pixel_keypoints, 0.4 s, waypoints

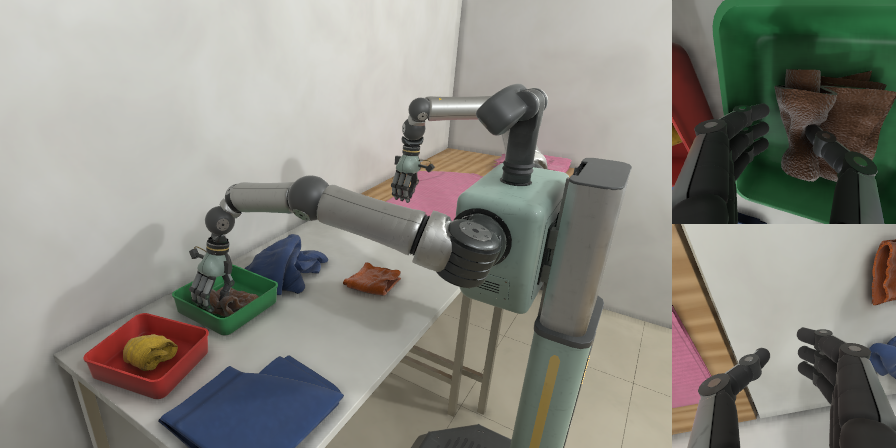R 247 -101 1632, -6 93 35, -64 24 -73, 32, tips 0 -26 145, 23 23 147, 0 24 146, -23 23 147. L -340 214 1279, -15 95 26, 56 -14 82, 42, tips 0 35 145, 23 -25 146, 0 -25 147, -23 -25 147. Base. Camera 764, 0 -91 -41

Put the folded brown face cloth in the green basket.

R572406500571454498566458502t500500500i500500500m500500500r500500500 L380554500384611497369618502t500491500i500500500m500500500r500500501
